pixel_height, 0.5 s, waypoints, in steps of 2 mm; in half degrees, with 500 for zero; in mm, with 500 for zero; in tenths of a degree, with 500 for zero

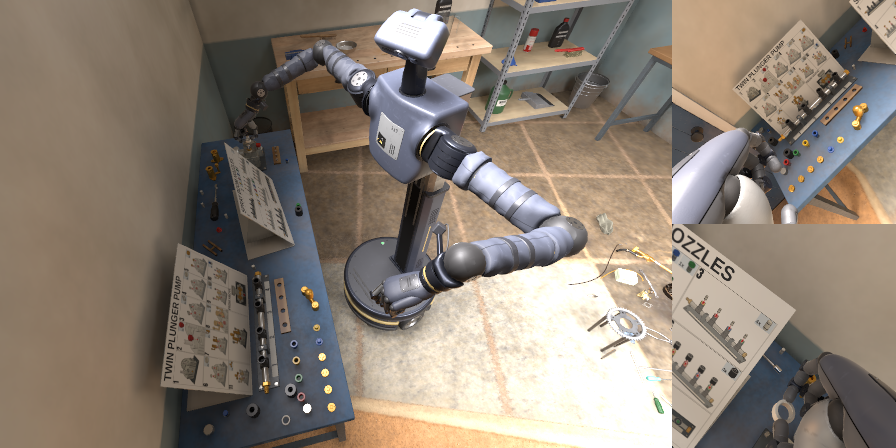R -421 857 1189, 5 99 -12, -89 -2 -46, 10, tips 18 29 107, 18 63 108, 6 45 63, -10 42 56, -22 42 51. L 115 707 336, 0 100 0, 100 0 2, 23, tips 17 -21 106, 16 -73 108, 6 -44 74, -10 -40 66, -21 -39 60. Base. Camera 1860, -3 77 63, 100 4 0

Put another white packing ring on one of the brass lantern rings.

R244138479500498501490t500504498i501495498m500500501r500500500l500500500 L394302577499501499499t499501501i500500500m500500500r500500500l500500500 B500500499
